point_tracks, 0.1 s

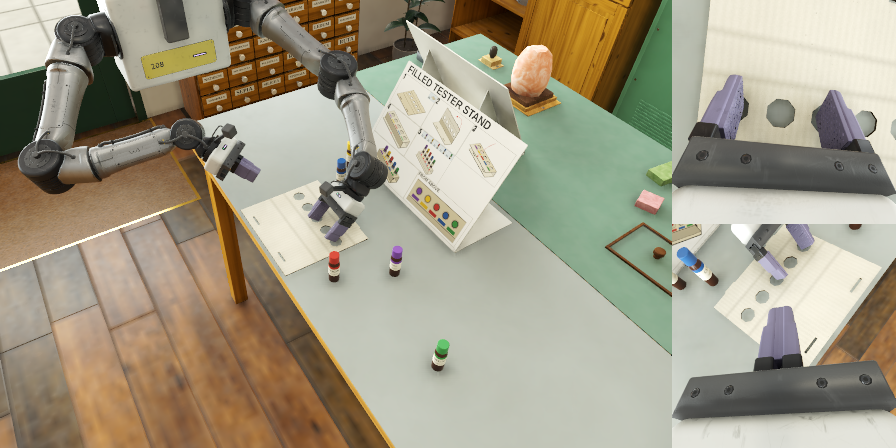R -199 -120 1301, 84 51 19, -27 69 -67, 0. L -30 3 1340, -61 75 25, -51 -62 60, 73. Base. Camera 986, 1 -70 -72
0: (207.4, 145.6, 1.278)
1: (253.3, 170.2, 1.307)
2: (250.2, 175.4, 1.294)
10: (353.1, 186.7, 1.309)
11: (313.7, 212.8, 1.367)
12: (332.7, 236.2, 1.312)
base: (0.000, 0.000, 0.000)

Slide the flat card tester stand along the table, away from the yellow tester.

0: (207.4, 145.6, 1.278)
1: (253.3, 170.1, 1.308)
2: (250.2, 175.4, 1.294)
10: (353.1, 186.6, 1.310)
11: (313.1, 212.0, 1.370)
12: (333.5, 237.0, 1.310)
